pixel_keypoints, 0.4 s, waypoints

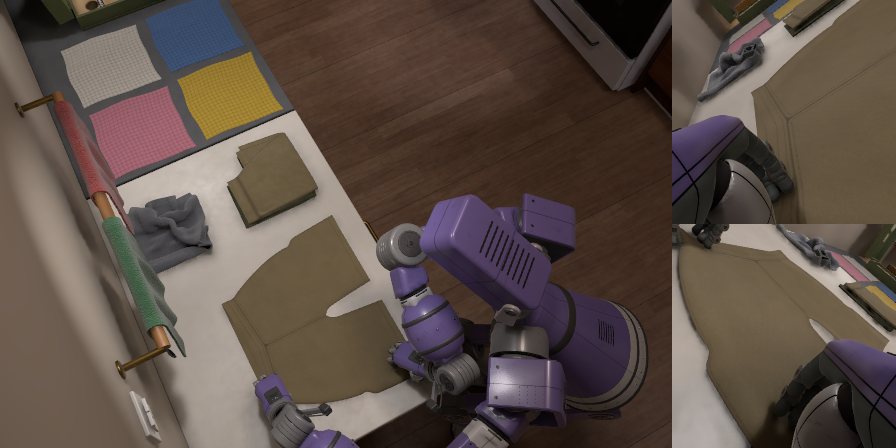R 164 350 1608, -2 43 90, -78 -57 26, 35, tips 15 20 125, 21 71 125, 4 71 125, -12 71 122. L -136 406 1581, -3 39 92, 53 79 -32, 36, tips 15 -19 124, 21 -71 125, 4 -70 125, -12 -70 122. Base. Camera 2415, 0 -44 -90

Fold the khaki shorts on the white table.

R571695503572721504559706501t500507500i500492500m500492500r500492500 L437738504445763504436740502t500493500i500507500m500508500r500508500 B500500500
